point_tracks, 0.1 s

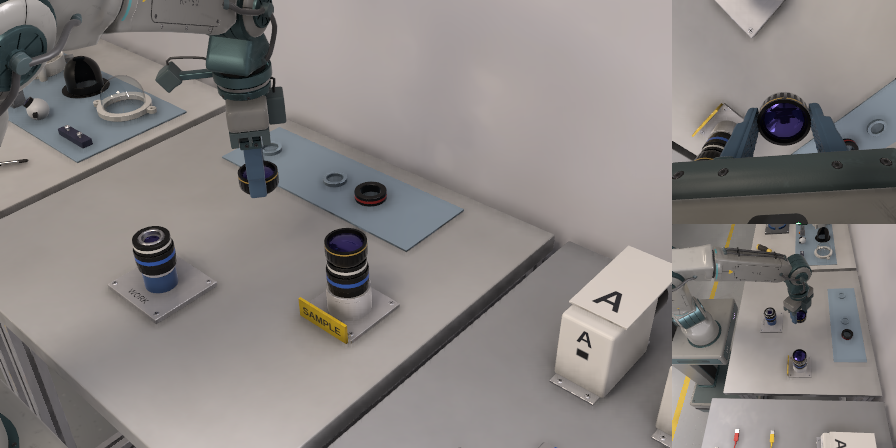R -101 -62 1041, 6 81 58, -12 -57 81, 50. Camera 683, -6 -81 -58
0: (243.9, 88.9, 0.971)
1: (257.0, 189.0, 1.013)
2: (254.8, 160.1, 1.069)

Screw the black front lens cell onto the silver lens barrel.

0: (194.9, 97.9, 0.957)
1: (214.3, 197.1, 1.002)
2: (205.3, 171.2, 1.052)
